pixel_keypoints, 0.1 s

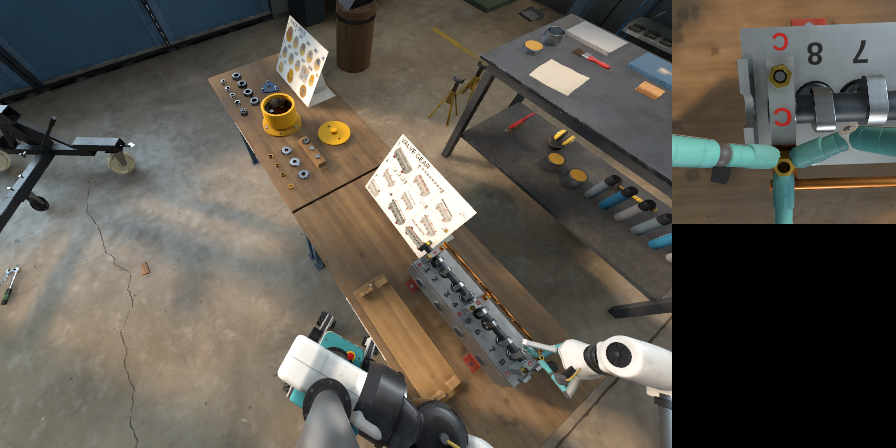R 583 394 746, 0 45 89, 0 -89 45, 8, tips 0 -10 166, 8 6 167, -10 5 166. Base. Camera 1016, -1 -45 -89

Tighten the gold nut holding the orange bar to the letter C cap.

R728699499697702502694691497t500513492i482488487m518490488 B500500500
